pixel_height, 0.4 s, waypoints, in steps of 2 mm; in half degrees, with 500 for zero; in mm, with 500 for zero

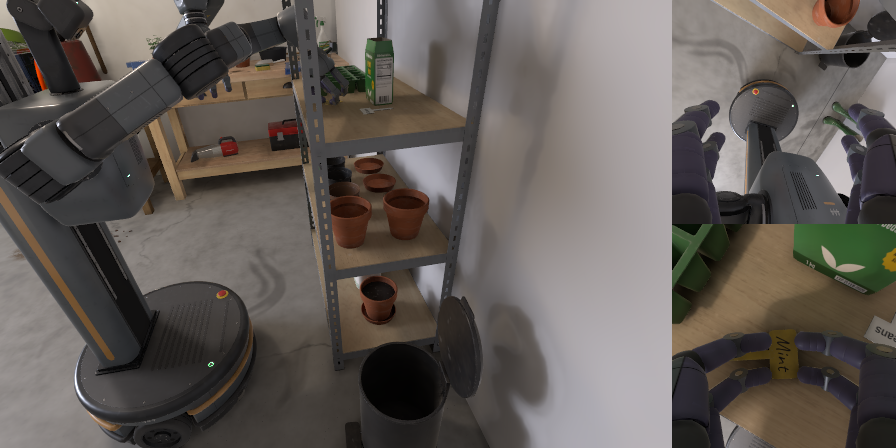R -26 284 1201, 35 90 28, 63 0 -77, 23, tips 22 -21 155, 22 21 154, -22 24 155, -22 -24 155. L -390 211 1105, 9 97 -24, 54 -25 -80, 151, tips 22 88 176, 22 -88 176, -22 -88 176, -22 88 176. Camera 1249, -3 55 84, 100 6 0

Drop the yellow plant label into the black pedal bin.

R328089500500499501499t500500500i500500500m500497499r500504499 L212090519
